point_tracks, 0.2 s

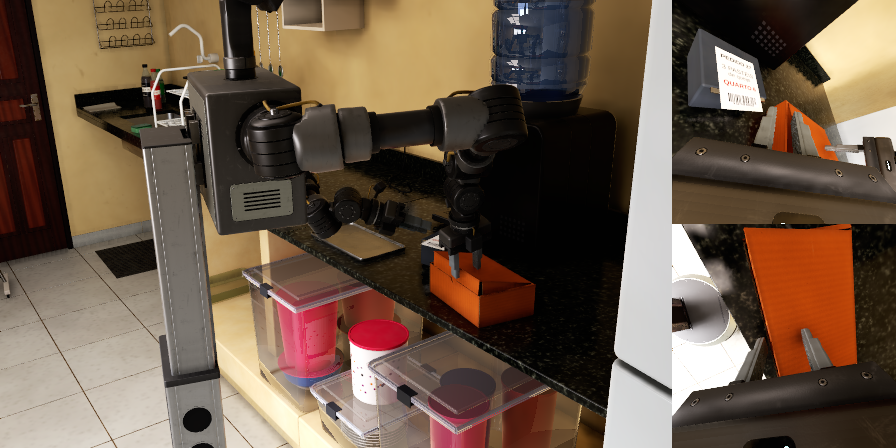R 302 101 1609, 13 81 57, 89 -35 29, 48. L 228 8 1785, 95 27 13, 22 -31 -93, 22. Camera 749, -3 -94 -33
0: (463.8, 224.7, 1.541)
1: (452.8, 272.0, 1.599)
2: (477.3, 261.3, 1.619)
10: (379.5, 213.4, 1.769)
11: (426.3, 223.5, 1.766)
12: (420.9, 228.4, 1.805)

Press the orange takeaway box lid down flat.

0: (469.0, 226.4, 1.549)
1: (451.8, 274.0, 1.600)
2: (476.6, 266.8, 1.623)
10: (374.2, 219.7, 1.767)
11: (421.3, 221.5, 1.777)
12: (415.6, 231.3, 1.808)
